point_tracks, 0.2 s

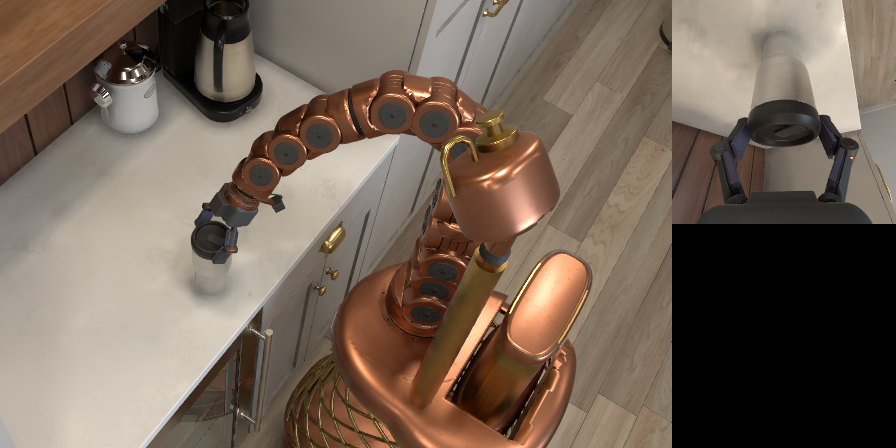R -245 34 1658, -53 64 55, 44 77 -47, 81. Camera 1566, 12 -56 -82
0: (238.0, 199.9, 1.592)
1: (199.5, 220.6, 1.682)
2: (218.6, 261.0, 1.634)

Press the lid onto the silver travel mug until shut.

0: (237.7, 203.5, 1.600)
1: (201.4, 226.9, 1.687)
2: (217.8, 261.5, 1.646)
